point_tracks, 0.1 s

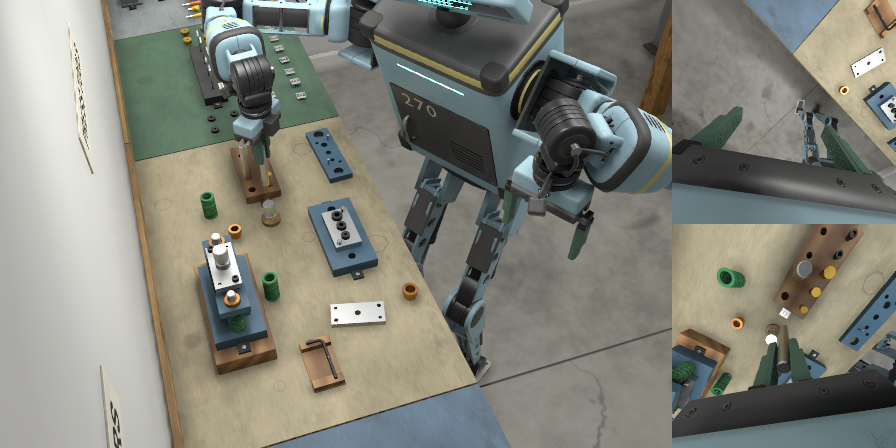R -161 -150 1574, 3 69 72, 46 -65 60, 15. L 329 14 1160, 4 69 72, -74 -47 49, 110. Base. Camera 2060, -4 -69 -72
0: (255.2, 110.0, 1.488)
1: (256.8, 159.1, 1.564)
2: (265.3, 149.6, 1.585)
10: (553.1, 176.6, 1.073)
11: (505.4, 213.2, 1.191)
12: (576.3, 251.4, 1.128)
base: (0.000, 0.000, 0.000)

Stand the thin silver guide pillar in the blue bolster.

0: (274.8, 118.2, 1.449)
1: (277.4, 166.0, 1.529)
2: (282.2, 160.4, 1.541)
10: (553.4, 177.0, 1.073)
11: (505.5, 213.5, 1.191)
12: (576.4, 251.8, 1.128)
